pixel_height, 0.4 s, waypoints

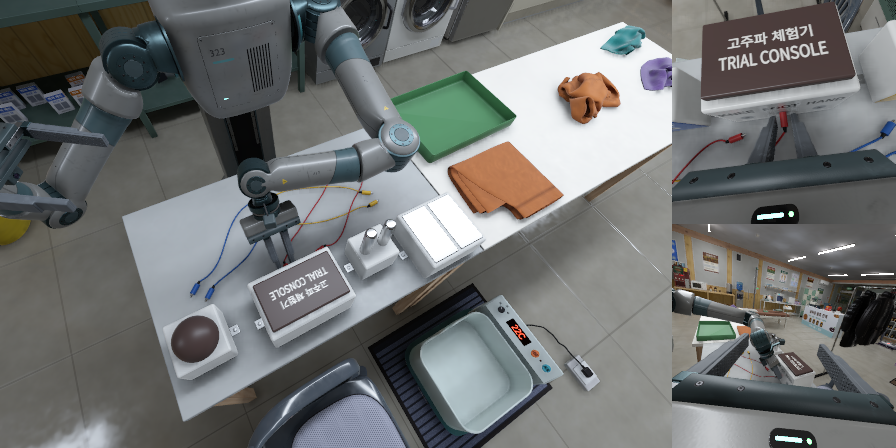R -390 464 334, 100 7 -2, -2 -3 -100, 128. L -68 797 304, 24 87 -42, -87 0 -49, 26. Camera 849, 7 88 47, 100 -8 0

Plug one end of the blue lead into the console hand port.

R081170385500500500500 L279259072499518500500
